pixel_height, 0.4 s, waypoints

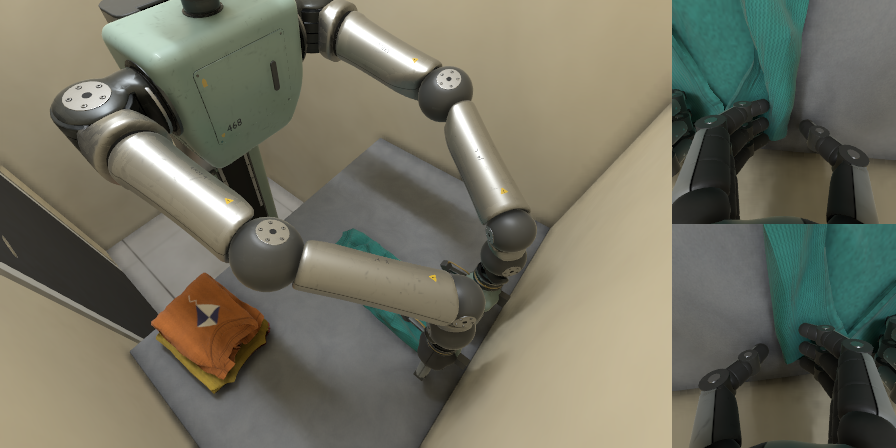R 203 762 161, 10 99 -1, 68 -6 73, 35, tips 0 -27 145, 23 25 146, 0 25 146, -23 26 147. L 304 760 270, 1 100 -10, 68 6 73, 35, tips 0 27 145, 23 -25 146, 0 -25 147, -23 -25 146. Base. Camera 785, -1 82 57, 100 2 0

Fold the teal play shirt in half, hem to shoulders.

R431358020t500500500i500500500m500500500r500500500 L466310022500500500501t500500500i500500500m500500500r500501500
